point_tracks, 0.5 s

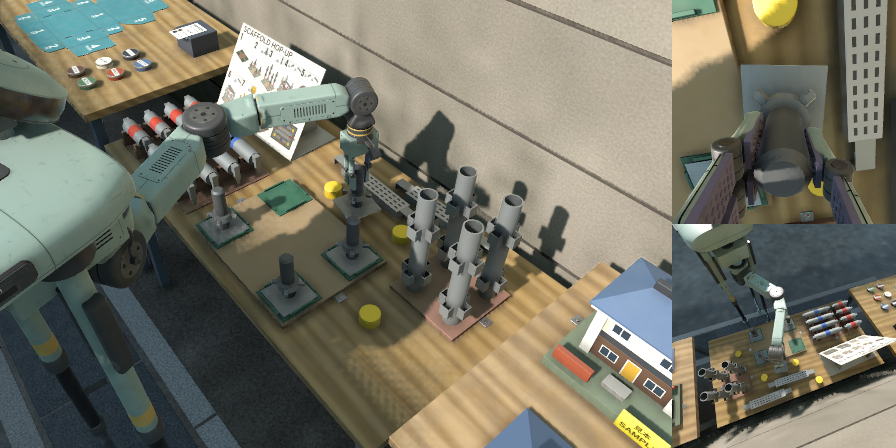R 58 -122 1488, 0 71 70, 88 -34 34, 32. Base. Camera 1770, 0 -72 -69
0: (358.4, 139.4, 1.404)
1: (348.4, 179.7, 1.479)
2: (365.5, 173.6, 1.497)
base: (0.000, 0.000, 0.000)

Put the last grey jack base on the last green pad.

0: (317.2, 123.7, 1.409)
1: (315.3, 162.2, 1.492)
2: (321.6, 159.4, 1.500)
